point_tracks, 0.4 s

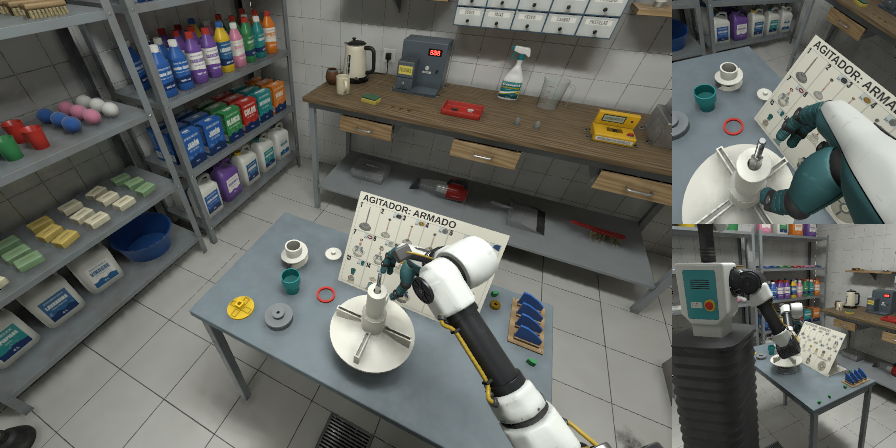R 121 127 710, -35 71 61, -7 -67 74, 54, tips 15 12 124, 24 81 125, 7 82 126, -10 40 66, -22 39 60. Base. Head -18 42. Camera 845, 0 -74 -67
0: (417.7, 244.3, 0.637)
1: (393.5, 294.8, 0.683)
2: (386.8, 267.5, 0.738)
3: (0.015, 0.012, 0.124)
4: (0.024, 0.081, 0.125)
5: (0.007, 0.082, 0.126)
6: (-0.010, 0.040, 0.066)
7: (-0.022, 0.039, 0.060)
base: (0.000, 0.000, 0.000)
head: (-0.313, 0.734)

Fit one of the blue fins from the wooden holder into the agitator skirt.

0: (423.5, 246.3, 0.643)
1: (399.8, 294.9, 0.693)
2: (393.9, 270.9, 0.742)
3: (0.015, 0.018, 0.124)
4: (0.024, 0.075, 0.125)
5: (0.007, 0.076, 0.125)
6: (-0.010, 0.041, 0.065)
7: (-0.021, 0.039, 0.060)
